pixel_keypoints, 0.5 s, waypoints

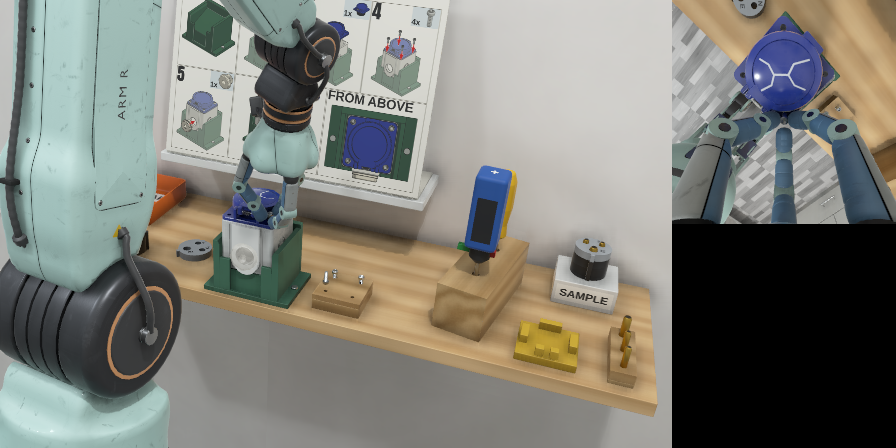R -87 -14 1001, -17 76 62, 98 19 4, 9, tips 0 -13 146, 11 7 146, -10 6 145. Base. Camera 591, 6 -89 -46

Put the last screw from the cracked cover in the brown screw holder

R464361487447471492464478487t500500499i499499499m500500500 B500500500
